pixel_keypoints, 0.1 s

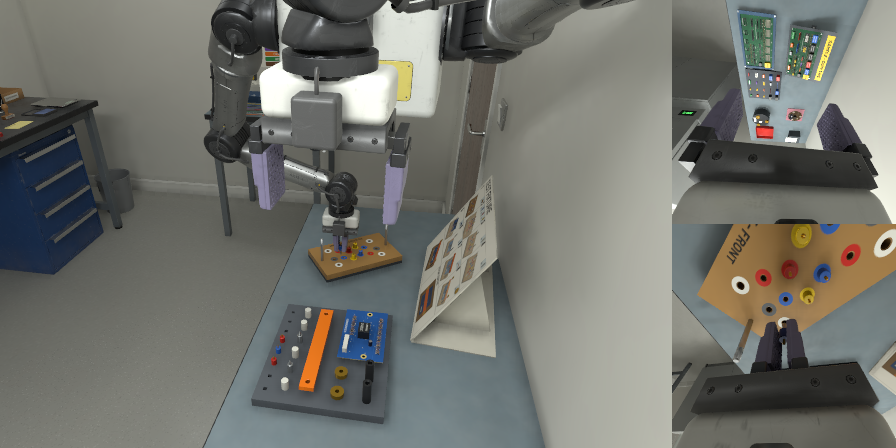R 14 58 1296, 0 87 50, 99 8 -14, 11. L -4 -25 391, 0 87 50, 97 12 -21, 94. Base. Camera 779, 0 -87 -50

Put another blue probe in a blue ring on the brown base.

R507473515504529514511529515 L493230500 B500500500
